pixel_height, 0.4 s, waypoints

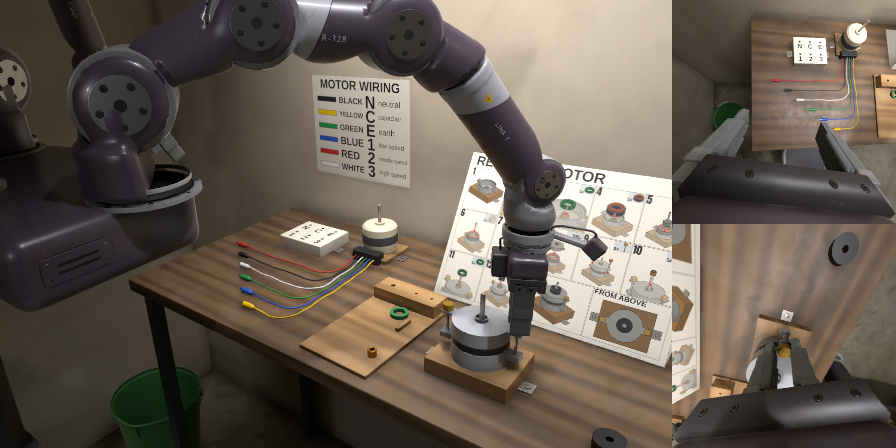R 251 457 714, -1 100 0, -21 -1 -98, 22. L -374 278 1150, 39 87 31, 64 -1 -77, 94. Base. Camera 571, -2 37 93, 100 5 0

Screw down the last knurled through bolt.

R518320113500559500489 L165149293500500500500 B500500500
